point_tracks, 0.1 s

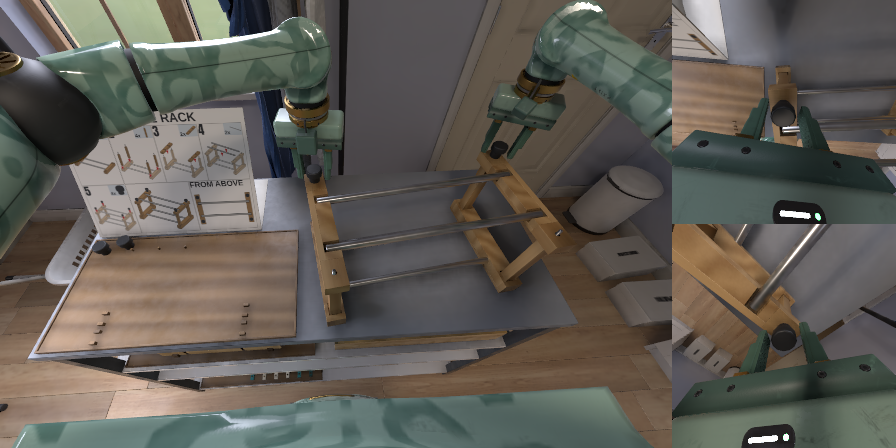R 350 -162 578, 0 59 81, -92 -32 23, 42. L -43 -104 534, 1 59 81, 100 6 -6, 42. Base. Camera 595, 0 -59 -81
0: (531.0, 93.1, 0.481)
1: (513.4, 151.5, 0.571)
2: (482.7, 144.1, 0.585)
10: (307.8, 115.4, 0.437)
11: (328.9, 171.5, 0.532)
12: (297.8, 169.9, 0.535)
base: (0.000, 0.000, 0.000)

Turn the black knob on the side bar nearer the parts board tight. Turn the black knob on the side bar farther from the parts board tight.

0: (531.3, 93.0, 0.481)
1: (511.5, 146.5, 0.580)
2: (484.3, 148.9, 0.575)
10: (308.0, 115.6, 0.437)
11: (327.7, 166.2, 0.541)
12: (298.8, 175.8, 0.525)
